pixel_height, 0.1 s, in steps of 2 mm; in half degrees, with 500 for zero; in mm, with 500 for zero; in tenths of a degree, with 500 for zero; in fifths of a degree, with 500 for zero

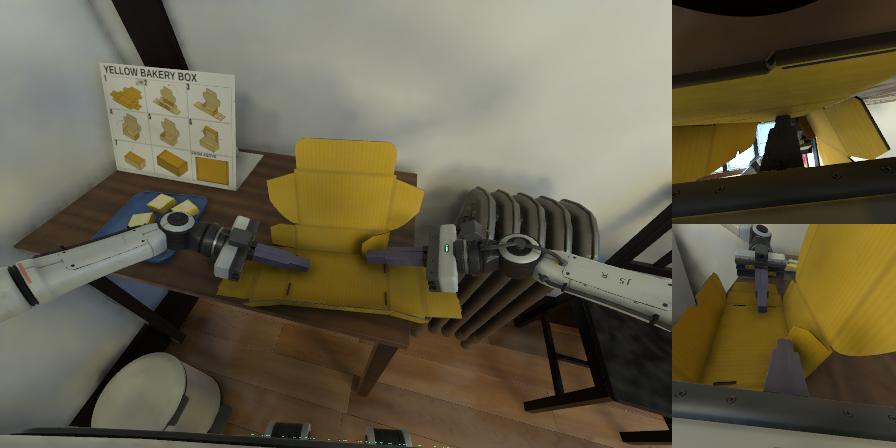R 80 454 306, -88 40 27, 30 0 96, 0. L -72 470 295, 93 36 -8, 9 -1 100, 0. Base. Head 3 49. Camera 1268, 0 75 66, 100 0 0

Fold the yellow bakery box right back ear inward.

R367253404500500500501 L302268393499500504501 B500500500 E501500
